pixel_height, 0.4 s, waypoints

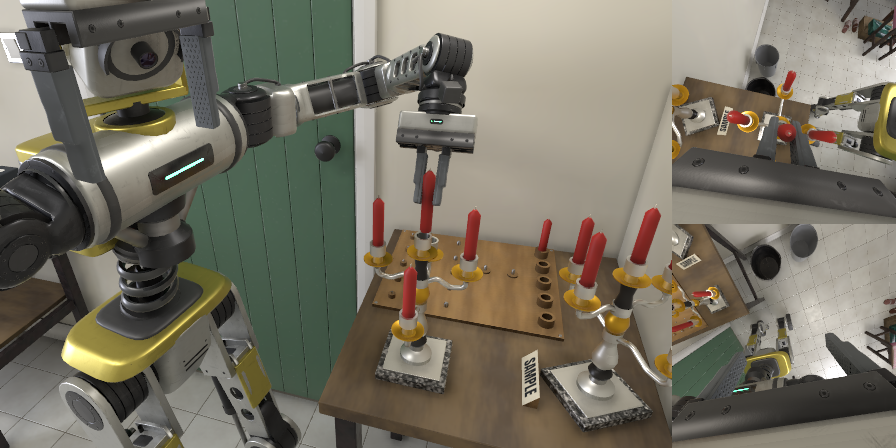R -143 116 349, 0 100 0, -46 0 -89, 110. L 126 319 634, -17 85 -50, -95 0 32, 17. Base. Camera 648, -2 50 87, 100 3 0

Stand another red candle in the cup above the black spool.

R153134533 L424208311500500499494 B500500500
